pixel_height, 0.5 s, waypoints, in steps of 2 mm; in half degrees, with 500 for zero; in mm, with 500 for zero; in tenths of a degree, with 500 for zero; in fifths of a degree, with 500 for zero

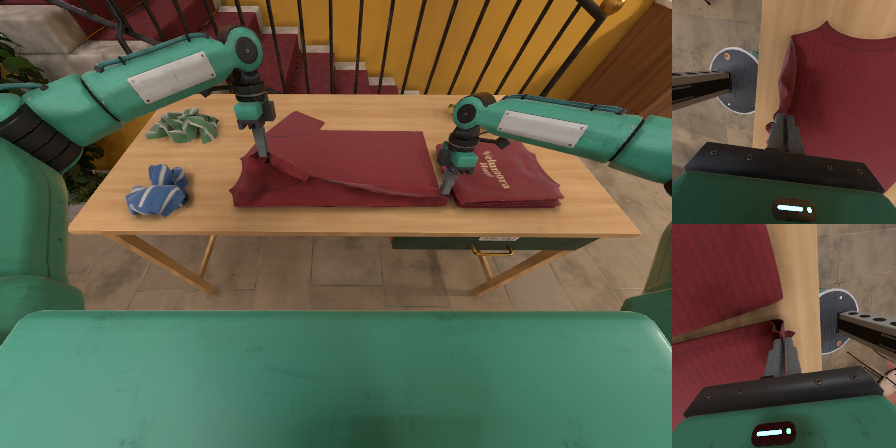R 318 496 436, -1 95 -30, 0 -30 -95, 4. L -188 387 470, 0 97 -26, 1 26 97, 3. Base. Head 0 57. Camera 1388, 0 84 54, 100 0 0

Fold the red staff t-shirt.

R441184442488500499499 L271142484491500500499 B500500500 E500500
